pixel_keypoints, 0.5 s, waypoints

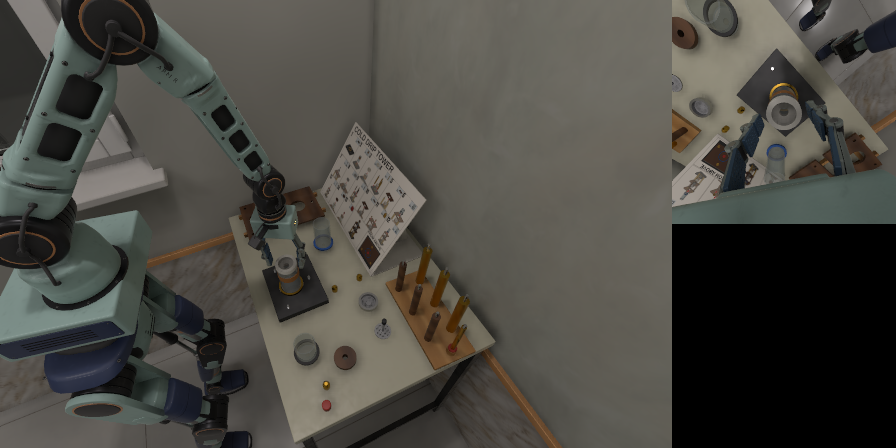R -137 95 894, 4 67 74, -99 -6 10, 75. Base. Camera 874, -4 -67 -74

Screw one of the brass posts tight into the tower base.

R439498476
